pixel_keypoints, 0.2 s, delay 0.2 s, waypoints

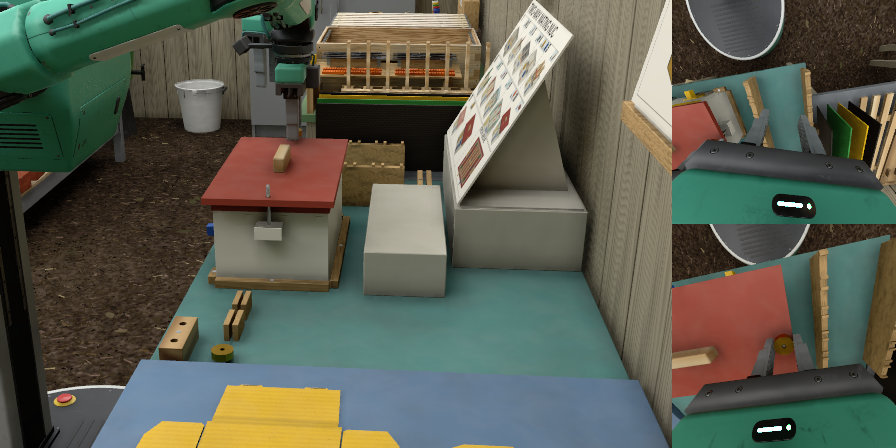R -73 -163 1512, 0 93 36, 8 -36 93, 27. L -129 -278 1656, 0 93 36, 41 -33 85, 43. Base. Camera 1344, 0 -93 -36

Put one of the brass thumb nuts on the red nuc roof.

R456257500456365496459353503 L430186500440277500424286500 B500500500
